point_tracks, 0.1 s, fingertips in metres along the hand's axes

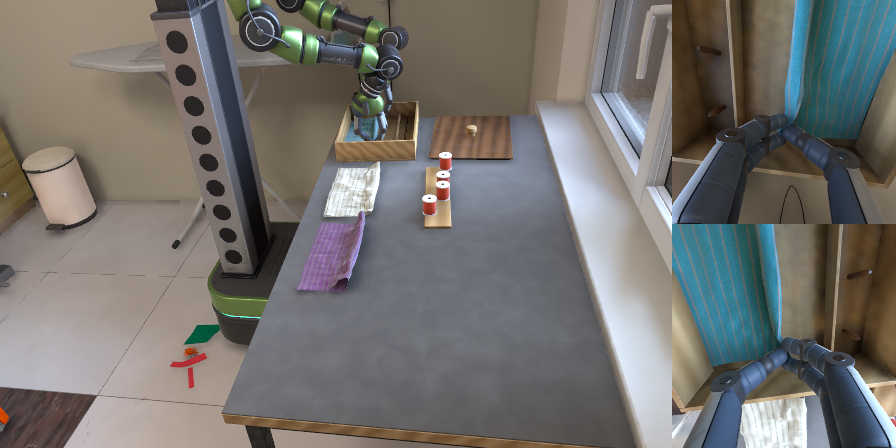R 108 -239 1576, 18 82 54, 97 -6 -23, 0, tips 0 -5 144, 12 6 146, -12 4 146. L 142 -359 1749, 18 83 54, -97 6 23, 0, tips 0 8 144, 12 -5 147, -12 -4 146. Base. Camera 729, -11 -83 -55
0: (366.2, 101.2, 1.512)
1: (368.9, 140.7, 1.579)
2: (375.7, 140.0, 1.574)
3 thumb: (0.000, -0.005, 0.144)
4 index: (0.012, 0.006, 0.146)
5 middle: (-0.012, 0.004, 0.146)
10: (374.1, 75.1, 1.685)
11: (376.2, 111.7, 1.751)
12: (382.4, 111.0, 1.747)
13 thumb: (0.000, 0.008, 0.144)
14 index: (0.012, -0.005, 0.147)
15 middle: (-0.012, -0.004, 0.146)
base: (0.000, 0.000, 0.000)

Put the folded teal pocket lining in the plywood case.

0: (372.1, 105.6, 1.516)
1: (373.8, 144.8, 1.583)
2: (380.8, 144.3, 1.578)
3 thumb: (0.000, 0.012, 0.134)
4 index: (0.012, -0.010, 0.138)
5 middle: (-0.012, -0.012, 0.138)
10: (379.7, 79.1, 1.688)
11: (380.8, 115.5, 1.755)
12: (386.9, 115.0, 1.751)
13 thumb: (0.000, -0.011, 0.134)
14 index: (0.012, 0.012, 0.138)
15 middle: (-0.012, 0.013, 0.138)
